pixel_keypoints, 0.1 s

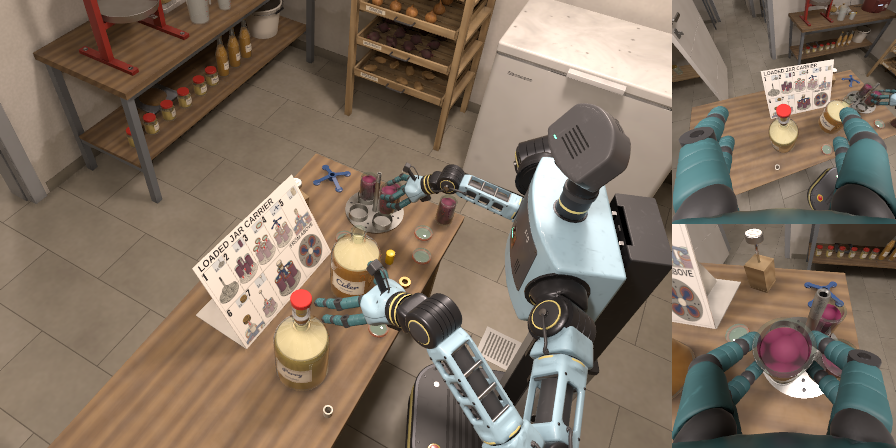R 171 -94 1786, -74 16 66, 39 -69 61, 47, tips 18 -31 130, 19 32 131, -19 31 131, -19 -30 130. L 29 128 1068, -57 -11 82, 75 -48 45, 112, tips 19 66 131, 19 -66 131, -19 -66 131, -19 66 131. Base. Camera 2198, 4 -65 -76

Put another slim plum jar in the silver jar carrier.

R583449508549469510555453505t500526492i500459482m500459482r500539483 L555621500539572500488628500 B500500500
